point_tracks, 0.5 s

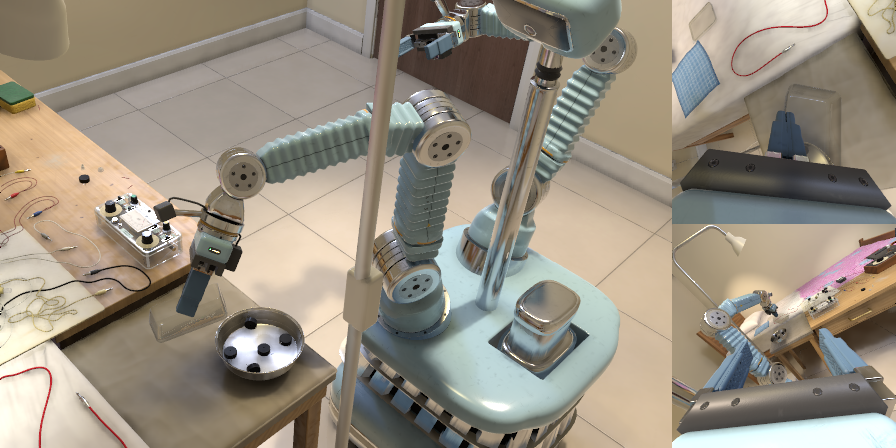R 158 -362 1576, -67 48 -57, -70 -13 71, 94. L -229 127 1156, -39 91 13, -21 -22 95, 0. Camera 1568, 7 -78 -62
0: (443.4, 32.0, 1.645)
1: (431.4, 50.1, 1.536)
2: (389.9, 52.0, 1.617)
10: (214.8, 234.3, 1.141)
11: (186.2, 303.1, 1.166)
12: (186.5, 307.3, 1.146)

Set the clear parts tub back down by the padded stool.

10: (177.5, 246.8, 1.169)
11: (140.3, 309.1, 1.191)
12: (144.2, 315.2, 1.175)
